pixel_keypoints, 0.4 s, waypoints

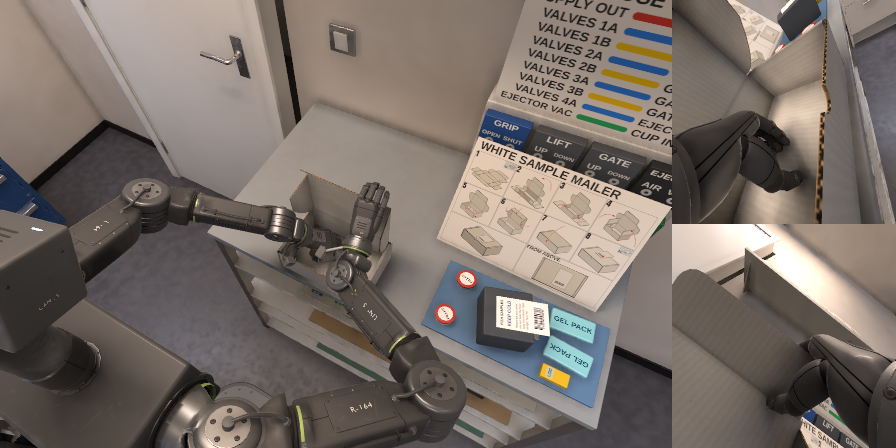R 78 -64 946, 34 -55 76, 8 -79 -61, 32, tips 12 17 104, 18 62 105, 4 61 105, -10 59 102, -23 62 92. L -25 92 1140, 6 54 84, -99 16 -3, 36, tips 13 -16 104, 18 -64 106, 3 -63 105, -11 -64 102, -23 -65 92. Base. Camera 1838, -5 -54 -84

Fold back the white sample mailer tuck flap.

R514529532531480512532462514t501508499i499496499m500498499r500496500l500496500 L486518508481554507498550507t501498500i500501500m500500501l500500500 B500500500
